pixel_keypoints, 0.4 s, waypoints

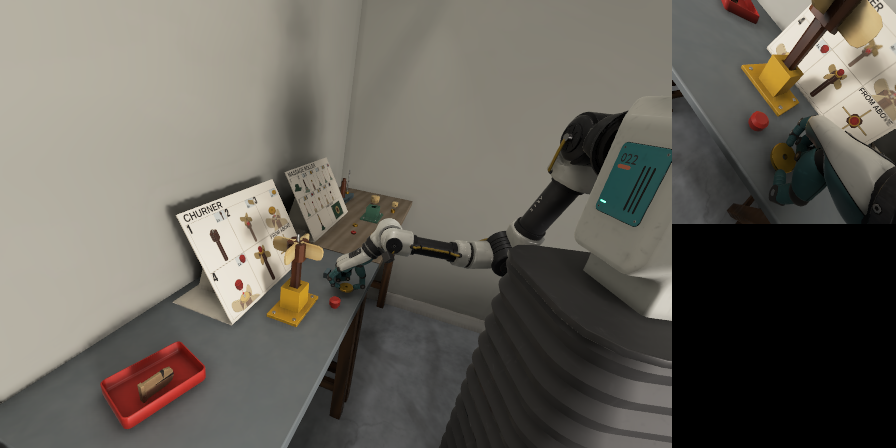R 30 200 952, -11 92 39, -99 -9 -7, 23, tips 16 20 107, 17 73 107, 6 44 66, -10 40 58, -21 40 53. Base. Camera 563, 11 -92 -38

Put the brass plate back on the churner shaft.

R514539496514591495505591496t501511497i502490497m500501497r499501499l500501499 B500500500
